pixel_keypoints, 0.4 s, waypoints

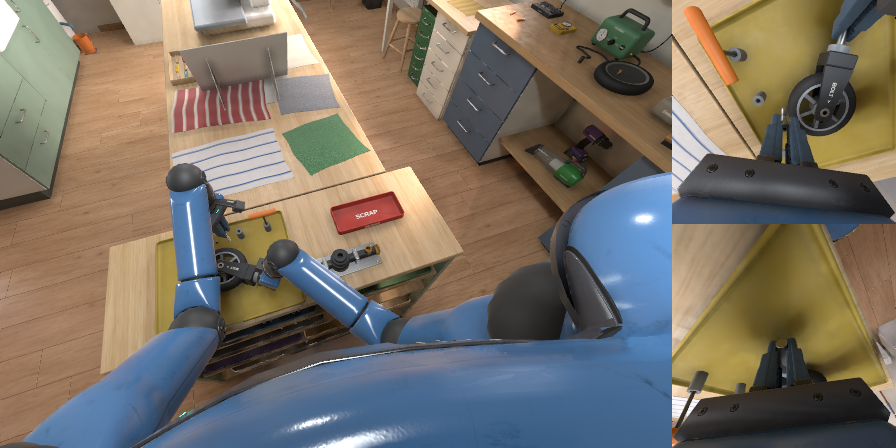R -203 162 840, -37 40 84, -22 84 -50, 13. L -325 19 810, 0 51 86, -25 83 -49, 11. Base. Camera 840, 0 -51 -86

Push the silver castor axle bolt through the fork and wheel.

R439563500432575496430585503 L363495469382531478379524469 B500500500
